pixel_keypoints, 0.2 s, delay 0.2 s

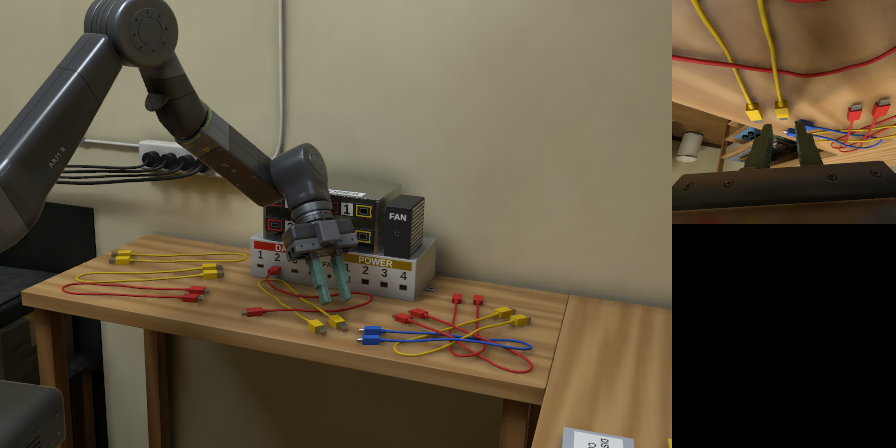R -2 114 1235, 26 92 -29, 89 -11 45, 26. Camera 494, 2 -96 -27

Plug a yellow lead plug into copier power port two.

R479514501485621502511615502
